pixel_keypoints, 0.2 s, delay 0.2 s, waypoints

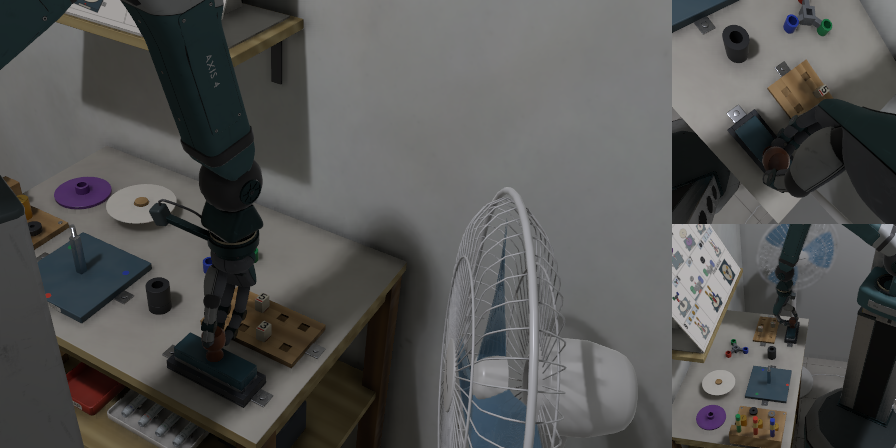R -163 150 989, -25 97 1, 26 6 96, 26, tips 14 23 124, 24 64 125, 6 64 124. Camera 785, 4 -81 -59

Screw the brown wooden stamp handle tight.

R432580457371664512390675484t504531489i498485495m499486494
